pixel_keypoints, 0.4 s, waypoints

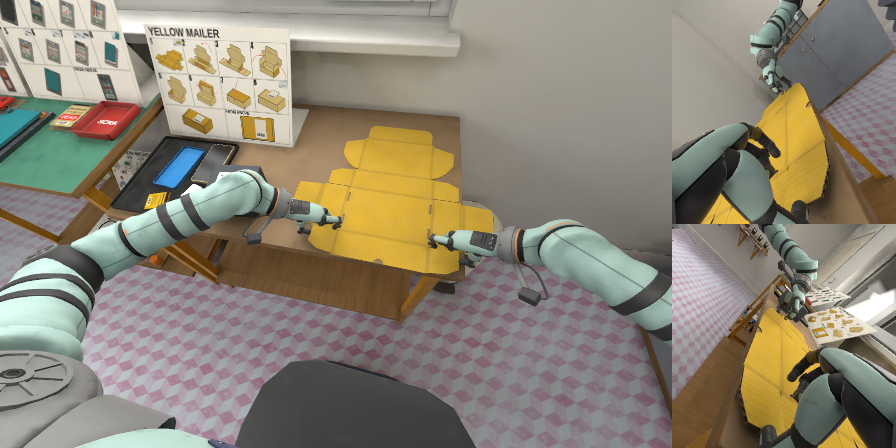R 234 66 546, -16 39 91, -85 -52 7, 36, tips 12 5 92, 13 70 92, 6 37 62. L -30 16 595, 31 48 82, -95 18 25, 36, tips 12 -5 92, 13 -70 92, 5 -37 63. Base. Head 14 45. Camera 1243, -6 -51 -86

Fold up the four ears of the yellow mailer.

R657523511625557510609543508t503510496i500500500m500500500 L480468475491513475508508482t503490496i500500500m501500500 B500500500 E499500
